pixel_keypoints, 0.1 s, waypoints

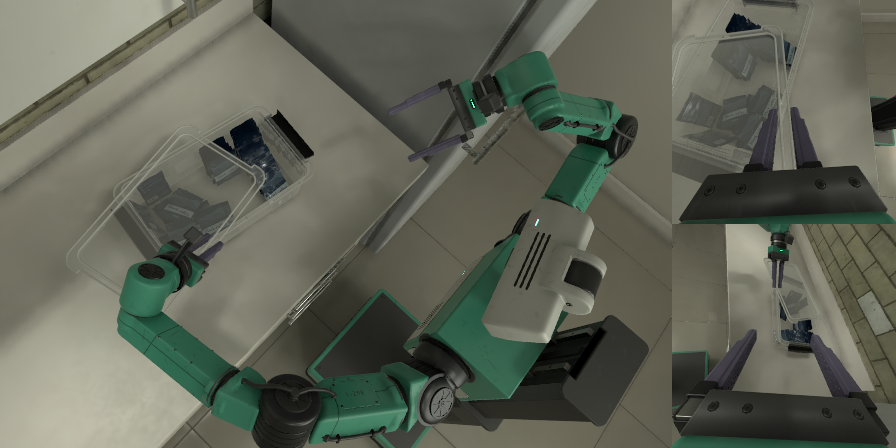R 125 -164 919, -87 35 33, -42 -90 -15, 80. L -248 38 1007, 22 -27 94, 84 54 -4, 19. Camera 2008, 15 -34 -93

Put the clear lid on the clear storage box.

R630322500578401500556326499 L347556497381529498372520497
